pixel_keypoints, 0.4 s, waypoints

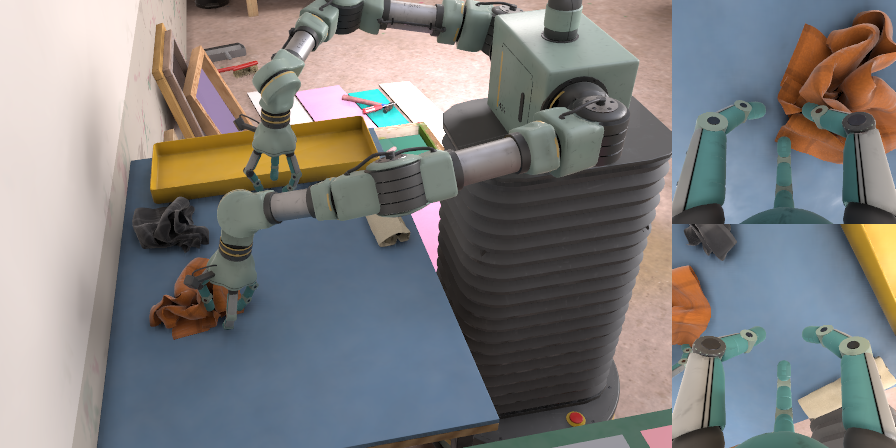R -136 -89 1477, -8 80 60, 86 -25 45, 48, tips 0 -32 146, 28 16 147, -28 16 147. L -214 168 1319, -20 79 58, -94 -33 13, 48, tips 0 32 147, 28 -16 146, -28 -16 146. Base. Camera 961, -5 -78 -62

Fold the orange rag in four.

R438366500422444499452432501t500500500i500500500m500500500 L402559502378619502413639501t500500500i500500500m499500500 B500500500
